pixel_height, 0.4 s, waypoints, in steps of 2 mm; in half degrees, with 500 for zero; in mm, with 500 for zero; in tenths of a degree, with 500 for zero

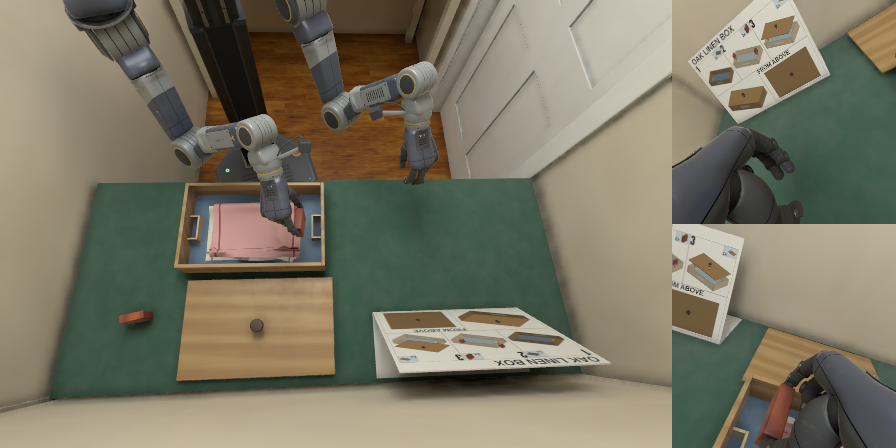R -60 778 279, 38 92 -13, -7 -11 -99, 36, tips 16 11 125, 16 81 125, 6 45 63, -10 43 56, -22 42 50. L 226 762 416, 0 100 0, -32 0 95, 30, tips 15 -24 124, 24 -69 126, 6 -69 125, -10 -40 66, -21 -39 59. Base. Camera 1735, 5 94 33, 100 -5 0

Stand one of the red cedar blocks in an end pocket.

R312217460499489499485t502523497i502477496m500500500r500500500l500500500 L405171486500500500501t500500500i500500500m500500500r500500500l500500500 B500500500
